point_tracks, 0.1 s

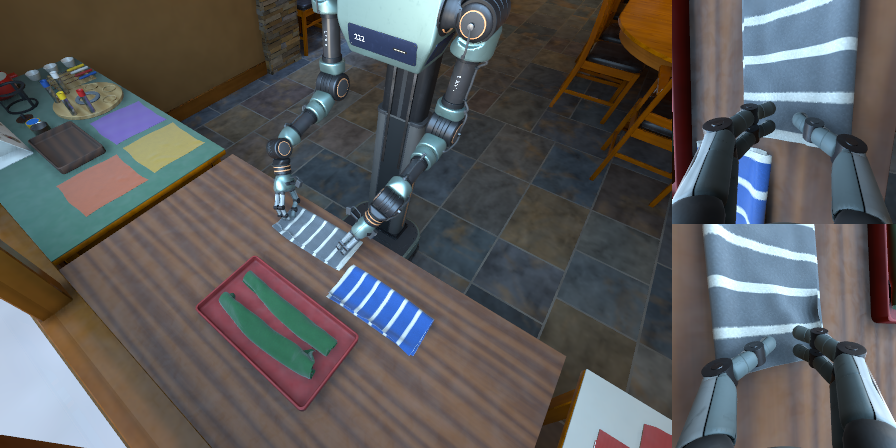R -167 -33 1198, 11 95 29, -56 30 -77, 18, tips 0 -18 145, 12 17 146, -12 17 146. L 32 77 1110, -51 60 61, 56 -31 77, 18, tips 0 18 145, 12 -17 147, -12 -17 147. Base. Camera 1724, 0 -62 -78
0: (283.5, 180.8, 1.163)
1: (292.2, 212.2, 1.212)
2: (285.1, 215.2, 1.183)
3: (0.000, -0.018, 0.145)
4: (0.012, 0.017, 0.146)
5: (-0.012, 0.017, 0.146)
10: (364.8, 224.6, 1.036)
11: (347.6, 244.2, 1.124)
12: (341.4, 248.3, 1.095)
13: (0.000, 0.018, 0.145)
14: (0.012, -0.017, 0.147)
15: (-0.012, -0.017, 0.147)
base: (0.000, 0.000, 0.000)

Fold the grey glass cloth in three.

0: (285.2, 180.2, 1.168)
1: (294.5, 211.2, 1.221)
2: (286.3, 214.7, 1.187)
3: (0.000, -0.025, 0.147)
4: (0.012, 0.018, 0.147)
10: (365.9, 223.8, 1.040)
11: (349.1, 243.1, 1.130)
12: (342.2, 247.7, 1.098)
13: (0.000, 0.023, 0.147)
